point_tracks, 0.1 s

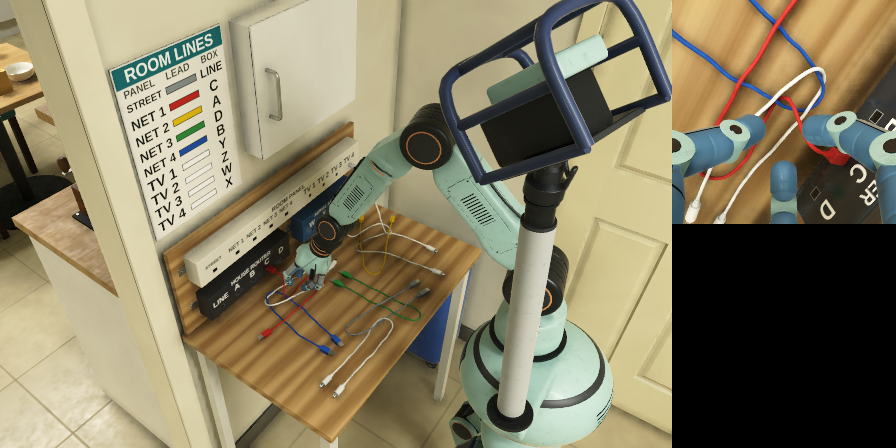R -99 150 1511, -40 60 70, -75 -65 13, 28, tips 0 -22 147, 19 11 147, -19 11 146. Base. Camera 1200, -1 -76 -64
0: (314.5, 254.3, 1.428)
1: (304.4, 285.5, 1.508)
2: (291.1, 273.6, 1.514)
3: (0.000, -0.022, 0.147)
4: (0.019, 0.011, 0.147)
5: (-0.019, 0.011, 0.146)
base: (0.000, 0.000, 0.000)

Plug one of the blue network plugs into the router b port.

0: (314.1, 253.6, 1.425)
1: (307.3, 286.8, 1.503)
2: (292.1, 277.2, 1.507)
3: (0.000, -0.023, 0.147)
4: (0.018, 0.011, 0.146)
